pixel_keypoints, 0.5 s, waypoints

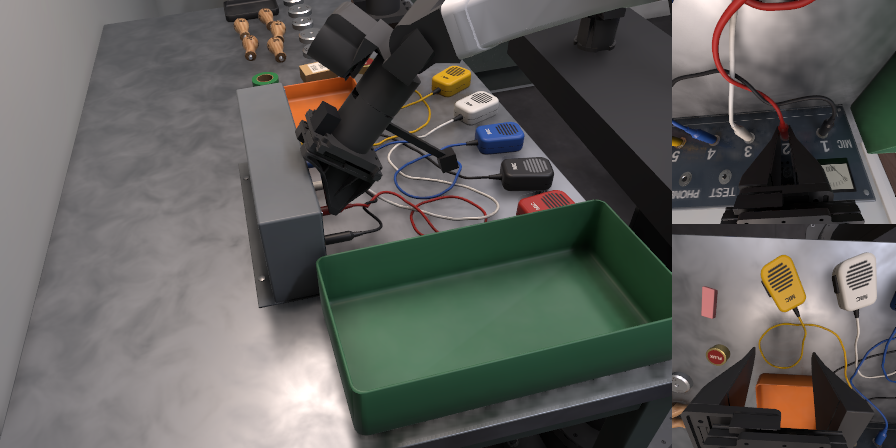R 126 -293 985, 9 72 69, 15 67 -72, 75. L 0 -26 738, -55 70 46, 21 65 -73, 11. Camera 526, -7 -75 -66

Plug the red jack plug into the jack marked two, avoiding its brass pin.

L556365500506489490498454509
